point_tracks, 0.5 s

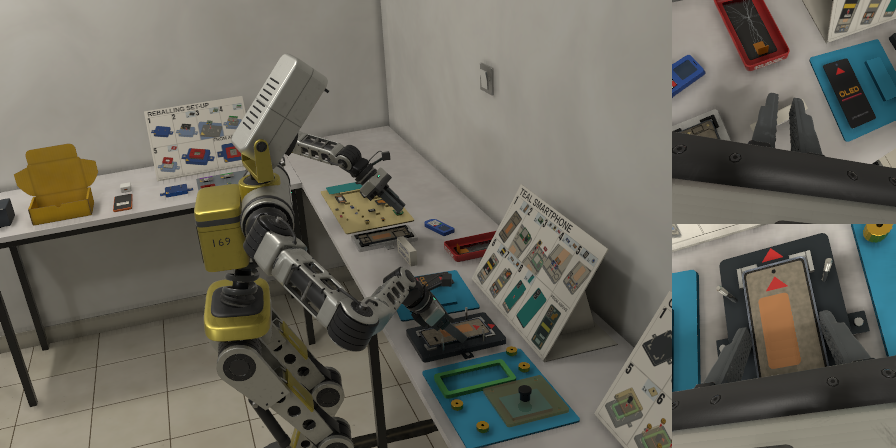R 294 258 1816, 70 57 43, 23 39 -89, 74. L 189 -53 2182, 73 69 3, -37 43 -82, 14. Base. Camera 1835, -10 -90 -42
0: (422.5, 301.9, 1.764)
1: (446.7, 318.0, 1.858)
2: (461.1, 337.4, 1.774)
10: (369.2, 177.3, 2.179)
11: (396.7, 207.5, 2.168)
12: (400.2, 202.8, 2.196)
base: (0.000, 0.000, 0.000)

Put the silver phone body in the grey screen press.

0: (422.5, 301.7, 1.765)
1: (446.0, 317.0, 1.862)
2: (461.9, 338.4, 1.770)
10: (369.2, 177.4, 2.179)
11: (396.7, 207.5, 2.168)
12: (400.2, 202.9, 2.197)
